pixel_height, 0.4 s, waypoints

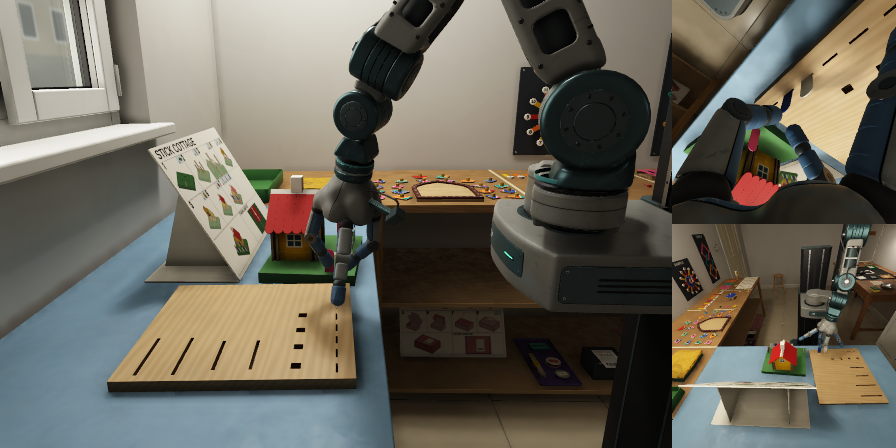R 0 296 771, -15 96 23, -99 -15 0, 13, tips 0 -16 157, 124 0 138, 0 16 157, -124 0 138. Base. Camera 382, 0 29 96, 100 1 0

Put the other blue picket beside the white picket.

R339273061500498506499t500500500i500500500m500500500r500500500 B500500500
